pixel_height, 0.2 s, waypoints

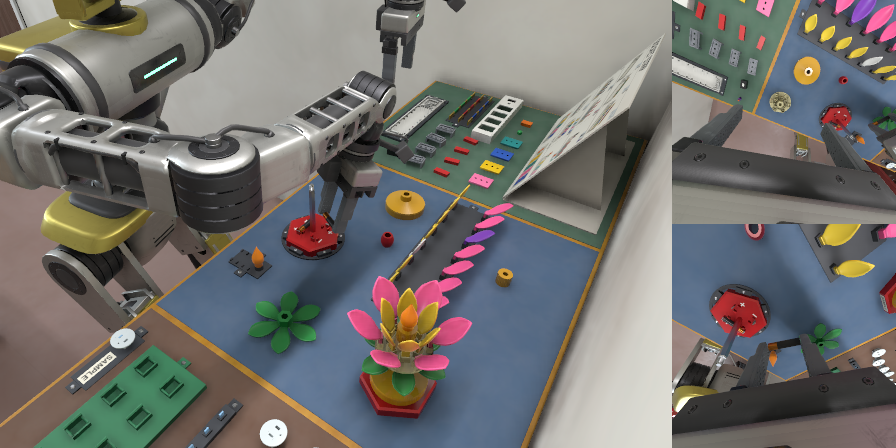R -1 512 601, -25 96 -12, 45 1 -89, 44. L 119 373 850, 0 100 0, -39 0 -92, 110. Base. Camera 633, 1 66 75, 100 -1 0

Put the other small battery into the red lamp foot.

R341217102498554507496 L397072260500500500500
